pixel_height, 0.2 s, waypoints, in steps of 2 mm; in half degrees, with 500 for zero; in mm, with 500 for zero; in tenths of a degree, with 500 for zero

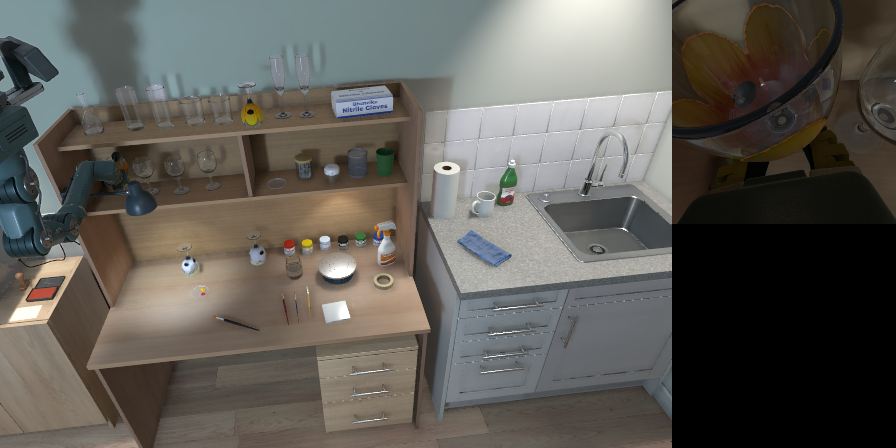R -906 912 1600, -24 65 72, 95 0 32, 8. Base. Camera 2132, -3 58 81, 100 5 0

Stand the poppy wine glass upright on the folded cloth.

R112182617500484499495
